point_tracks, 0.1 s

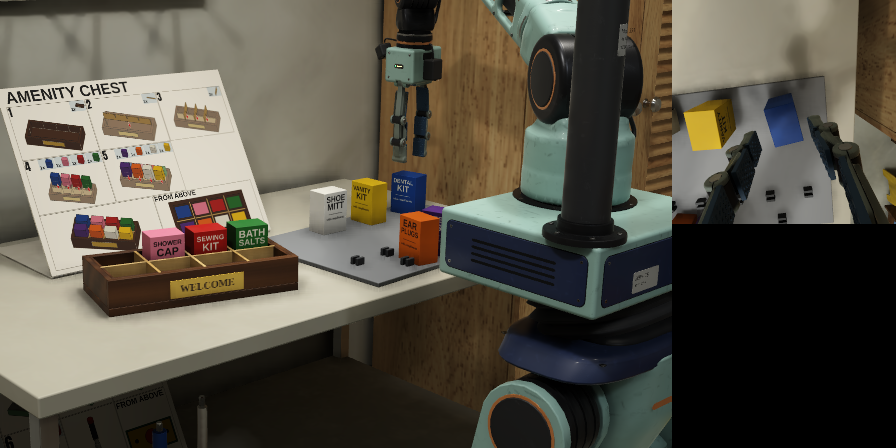R 134 -139 2032, -2 96 27, 59 -21 78, 56. Base. Camera 1389, 2 -96 -26
0: (411.7, 80.7, 1.999)
1: (397.6, 149.8, 2.002)
2: (420.0, 143.4, 2.061)
base: (0.000, 0.000, 0.000)

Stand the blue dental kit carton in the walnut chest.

0: (411.5, 82.8, 2.000)
1: (397.4, 151.9, 2.003)
2: (419.8, 145.4, 2.062)
